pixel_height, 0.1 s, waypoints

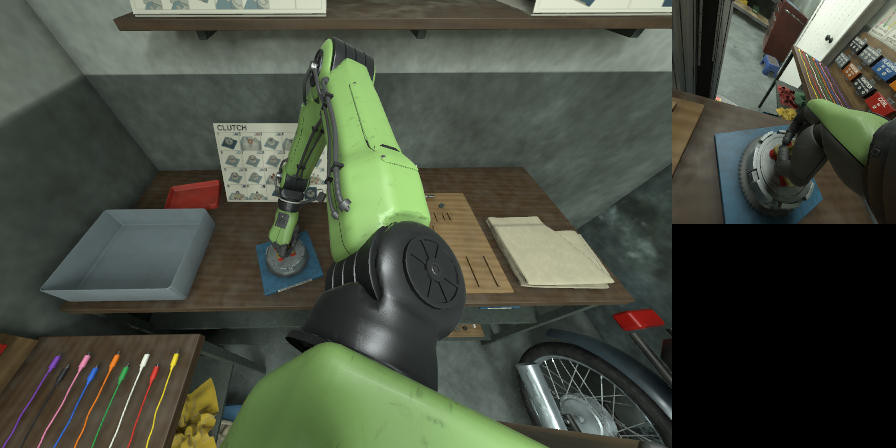R -139 594 362, 0 100 -2, -39 -2 -92, 0, tips 18 36 105, 19 57 108, 6 45 70, -10 42 63. Base. Head -66 52. Camera 689, 0 79 61, 100 0 0

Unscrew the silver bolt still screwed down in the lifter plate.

R290249096501501500505t500497501i500503500m500500502r500499502 B500500500 E502500
